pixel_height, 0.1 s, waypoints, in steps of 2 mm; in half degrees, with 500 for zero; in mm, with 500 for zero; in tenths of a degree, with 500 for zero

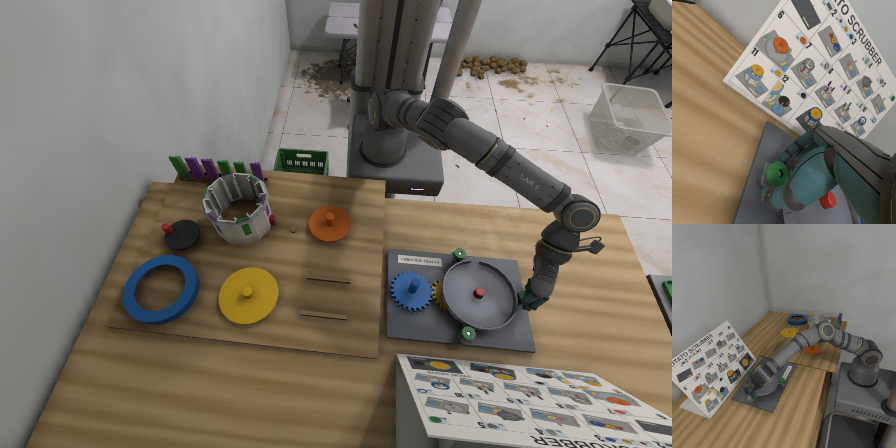R 436 726 259, 0 100 0, -42 0 -91, 23, tips 12 15 104, 13 64 105, 6 36 62. Base. Camera 1621, 0 85 53, 100 0 0

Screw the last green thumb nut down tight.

R530289462500501501501t499500500i500500500m500500500
